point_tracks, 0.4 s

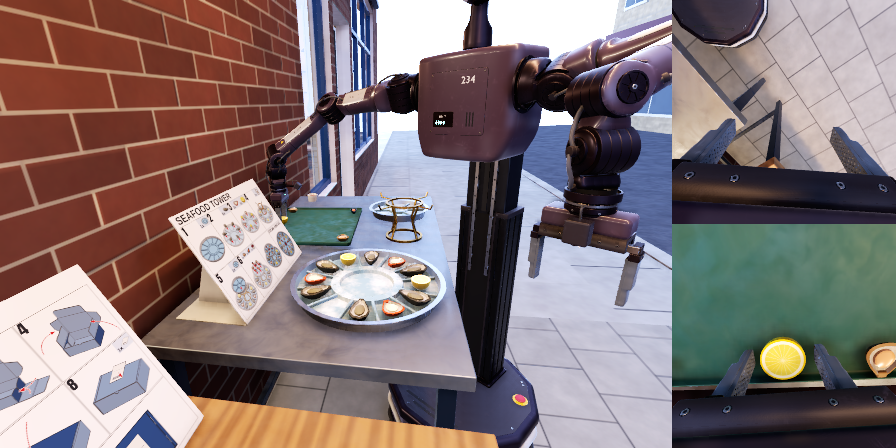R -233 -24 1494, 5 94 33, -13 33 -93, 68. L 380 93 549, 5 94 33, 63 22 -74, 110. Base. Camera 482, -5 -94 -33
0: (278.2, 190.4, 1.454)
1: (283.9, 214.2, 1.535)
2: (278.2, 220.7, 1.452)
10: (588.0, 209.2, 0.510)
11: (624.9, 296.9, 0.501)
12: (530.7, 268.2, 0.598)
base: (0.000, 0.000, 0.000)

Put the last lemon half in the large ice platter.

0: (278.3, 190.3, 1.455)
1: (283.1, 215.1, 1.524)
2: (279.0, 219.6, 1.465)
10: (588.0, 209.2, 0.510)
11: (624.9, 297.0, 0.501)
12: (530.6, 268.2, 0.598)
